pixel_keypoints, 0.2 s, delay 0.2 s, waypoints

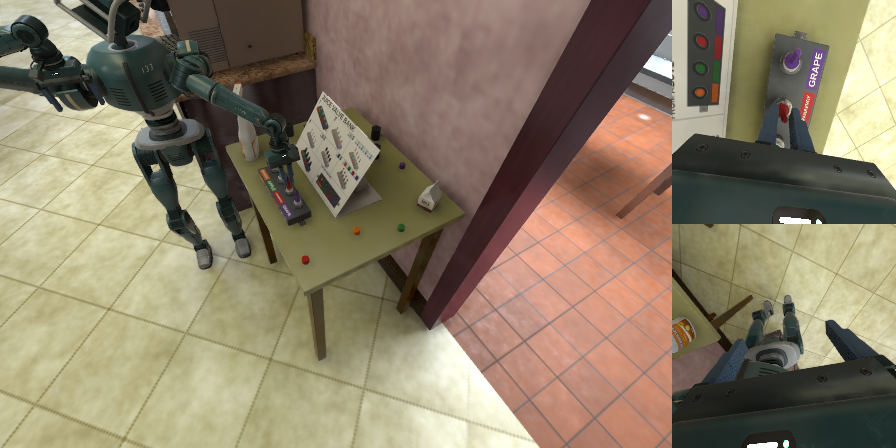R -809 -380 996, -1 61 79, -94 26 -21, 110. L -174 -160 1151, 12 78 61, -89 36 -29, 16. Base. Camera 907, 1 -62 -78

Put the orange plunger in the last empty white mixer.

R219262501268314500222325500 L441360482445411483454406483 B500500500
